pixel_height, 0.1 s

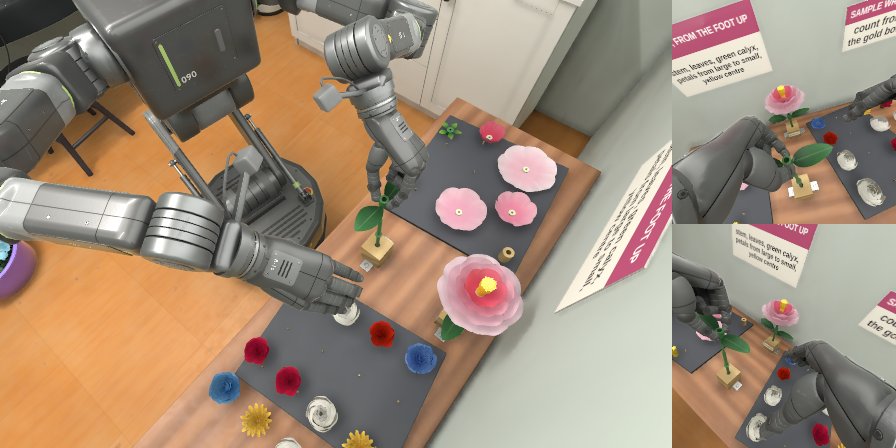R -47 523 198, 15 94 31, 90 0 -43, 96, tips 15 -12 123, 21 106 124, 4 106 125, -13 107 122, -28 104 102. L 55 518 310, -20 93 -31, -84 0 54, 3, tips 15 -34 124, 16 -59 126, 6 -45 62, -10 -42 56, -22 -42 51. Base. Camera 747, -4 89 46, 100 5 0

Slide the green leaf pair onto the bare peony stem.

R320265224500500500500 L384203212502500503497t501492498i501507498m500501500r500500500l501500500 B500500500
